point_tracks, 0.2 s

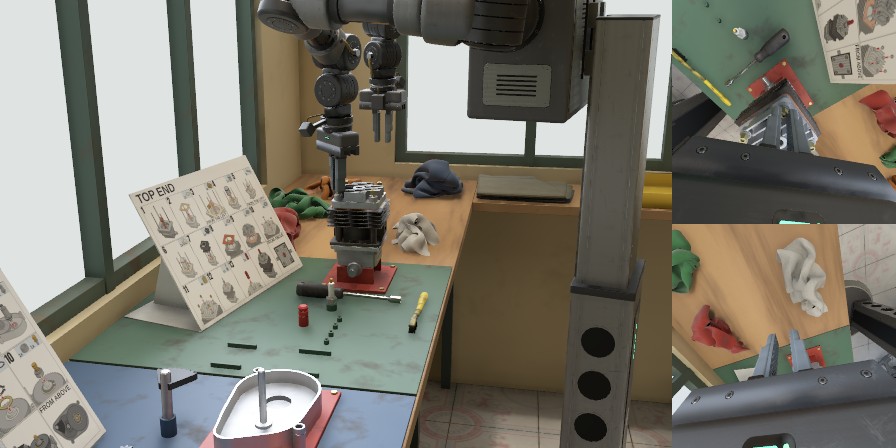R 120 -223 2016, 2 96 28, 93 9 -35, 18. L 5 -85 1714, 2 96 28, -47 -24 85, 10. Base. Camera 1435, -1 -96 -28
0: (381.6, 89.4, 1.982)
1: (374.8, 136.1, 2.023)
2: (388.7, 136.7, 2.009)
10: (336.3, 129.5, 1.681)
11: (333.9, 182.6, 1.727)
12: (340.4, 185.3, 1.702)
base: (0.000, 0.000, 0.000)

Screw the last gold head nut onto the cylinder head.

0: (381.6, 89.4, 1.982)
1: (374.7, 136.0, 2.023)
2: (388.6, 136.7, 2.009)
10: (336.4, 129.3, 1.681)
11: (337.4, 182.3, 1.728)
12: (336.8, 185.3, 1.701)
